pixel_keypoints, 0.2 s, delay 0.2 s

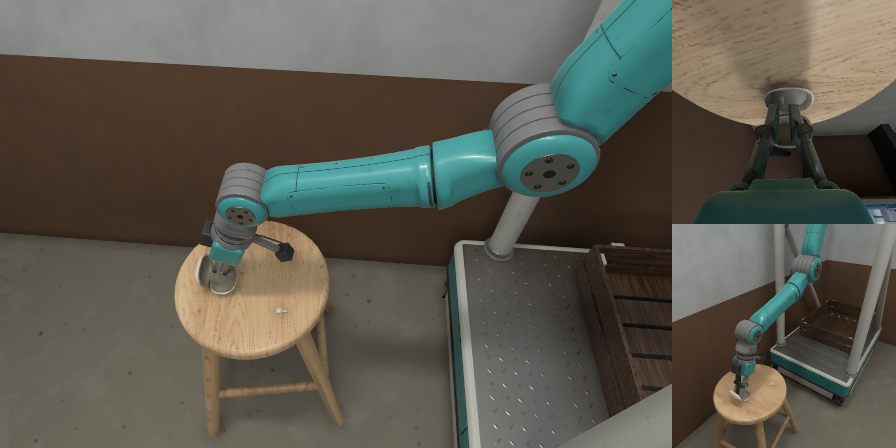R -212 84 850, -35 54 77, -9 80 -60, 13. Camera 1215, 0 -60 -80

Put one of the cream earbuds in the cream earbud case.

R397520508387560505384579509
